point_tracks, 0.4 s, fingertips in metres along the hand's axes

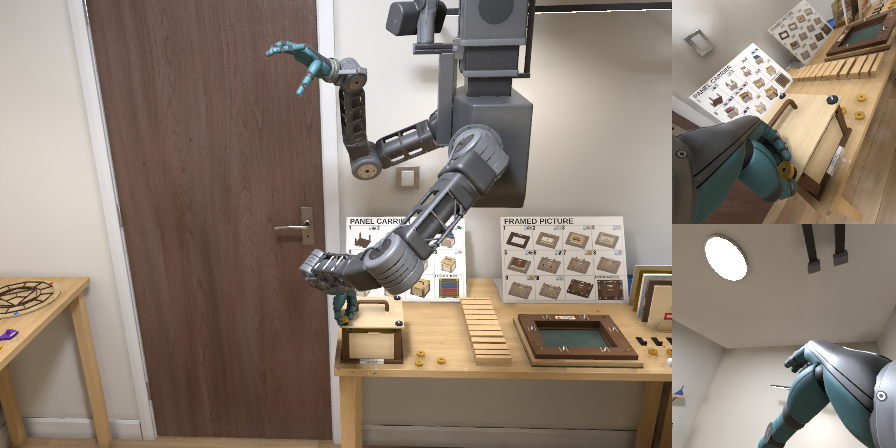R -120 -382 1490, -60 59 -54, -51 -81 -31, 96, tips 15 -12 123, 21 106 124, 4 106 125, -13 107 122. L 24 269 1703, 2 94 34, -55 29 -78, 27, tips 15 -26 124, 24 -68 125, 6 -68 125, -10 -42 61. Base. Camera 992, -3 -94 -35
0: (316.6, 49.9, 1.555)
1: (299.1, 90.6, 1.508)
2: (274.4, 49.7, 1.472)
3 thumb: (0.015, -0.012, 0.123)
4 index: (0.021, 0.106, 0.124)
5 middle: (0.004, 0.106, 0.125)
6 ring: (-0.013, 0.107, 0.122)
10: (342.8, 278.9, 1.663)
11: (338.9, 320.4, 1.685)
12: (347.7, 313.7, 1.722)
13 thumb: (0.015, -0.026, 0.124)
14 index: (0.024, -0.068, 0.125)
15 middle: (0.006, -0.068, 0.125)
16 ring: (-0.010, -0.042, 0.061)
base: (0.000, 0.000, 0.000)

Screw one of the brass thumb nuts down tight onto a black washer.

0: (316.5, 49.8, 1.555)
1: (299.0, 90.6, 1.508)
2: (274.4, 49.6, 1.472)
10: (343.4, 278.9, 1.662)
11: (345.8, 320.7, 1.683)
12: (342.4, 312.8, 1.726)
13 thumb: (0.016, -0.026, 0.124)
14 index: (0.023, -0.068, 0.125)
15 middle: (0.006, -0.067, 0.125)
16 ring: (-0.010, -0.041, 0.066)
